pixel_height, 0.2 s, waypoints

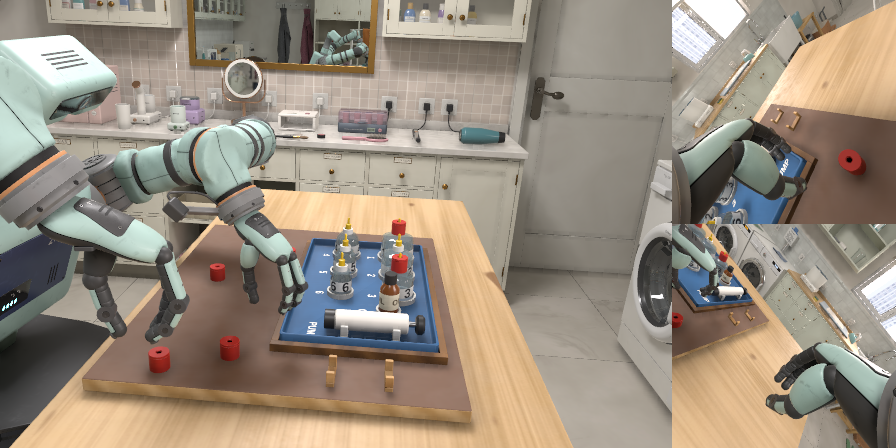R -156 238 411, 0 100 0, 100 0 7, 17, tips 12 25 104, 18 54 105, 3 54 105. L -75 342 665, 0 100 -1, -89 0 46, 35, tips 13 -16 105, 18 -63 105, 4 -63 106. Base. Camera 425, 1 33 94, 100 -4 0

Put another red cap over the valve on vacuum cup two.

R136324187t500500500i500500500m500500500 L240317069501500500501t500500500i500500500m500500500 B500500500
